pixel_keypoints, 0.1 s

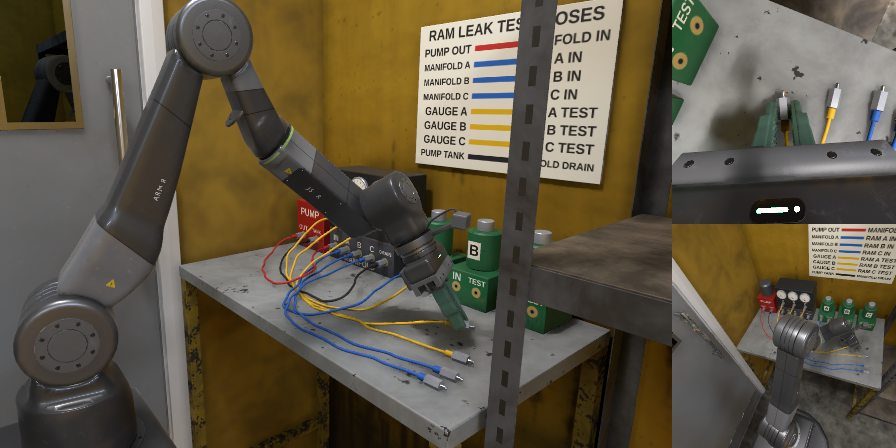R 199 156 808, 49 87 0, -38 21 -90, 15. Base. Camera 376, 0 -97 -23

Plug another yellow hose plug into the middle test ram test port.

R584531502619619507620627522 B500500500
